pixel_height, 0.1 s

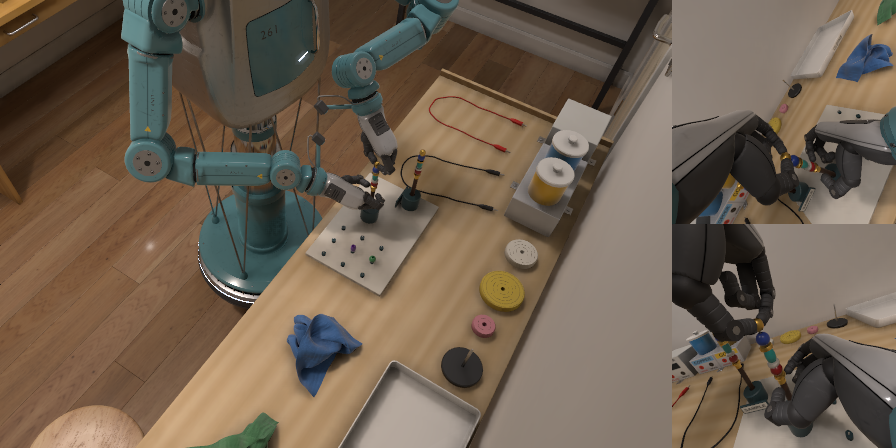R 143 1026 846, 70 50 51, 59 0 -81, 14, tips 18 26 107, 17 68 108, 6 43 74. L 142 941 844, 9 99 6, -60 0 80, 2, tips 18 -34 106, 19 -57 108, 7 -44 63. Base. Camera 1133, 4 81 59, 100 -5 0

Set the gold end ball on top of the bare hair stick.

R374190107500500500499t500500500i500500500m500500500 L377167189500500500498t501496498i501506497m500499500 B500500500
